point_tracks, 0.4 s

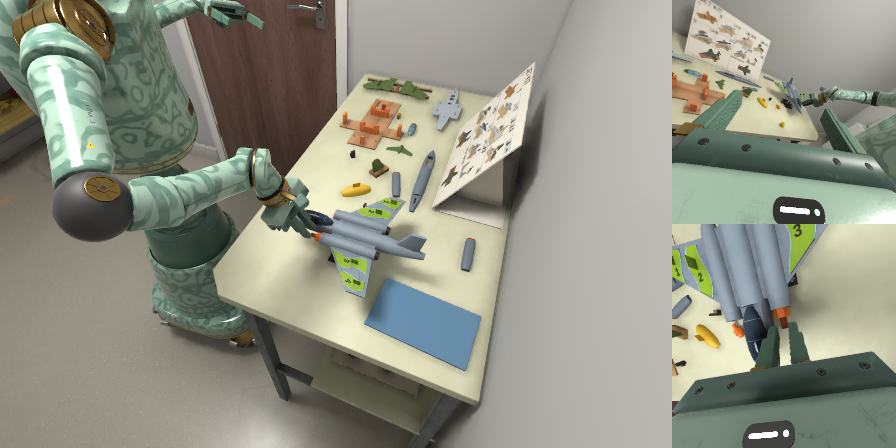R -65 12 856, 45 57 68, -39 82 -43, 15. L -264 -582 1067, 71 59 -38, -63 30 -71, 110. Base. Camera 1540, -2 -66 -75
0: (278.1, 196.0, 0.774)
1: (310.0, 222.2, 0.863)
2: (303.7, 234.4, 0.849)
10: (219.4, 6.7, 1.113)
11: (224.9, 20.0, 1.021)
12: (261.3, 23.9, 1.114)
base: (0.000, 0.000, 0.000)

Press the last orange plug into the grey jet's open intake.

0: (280.3, 180.8, 0.765)
1: (314.6, 208.2, 0.854)
2: (301.2, 226.6, 0.833)
10: (219.5, 6.7, 1.113)
11: (224.9, 20.0, 1.021)
12: (261.3, 23.9, 1.114)
